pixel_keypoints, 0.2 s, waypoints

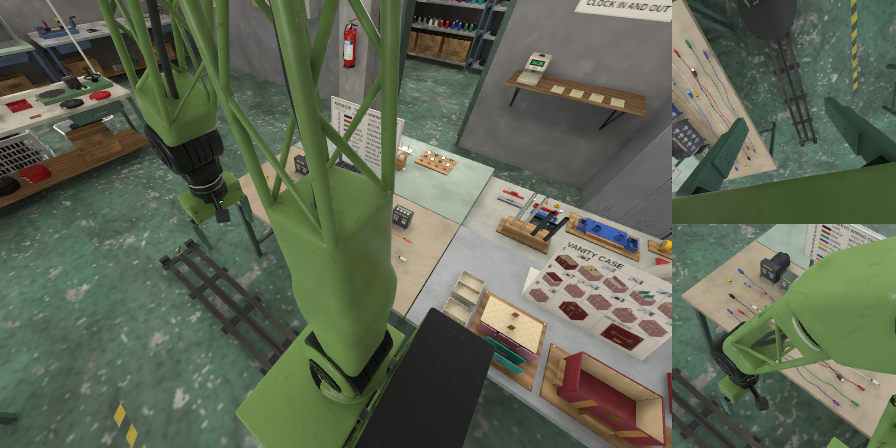R -258 16 610, -3 64 77, -67 56 -49, 104. Base. Camera 1062, 0 -66 -75

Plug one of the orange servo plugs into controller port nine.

R372462585407492571365531579
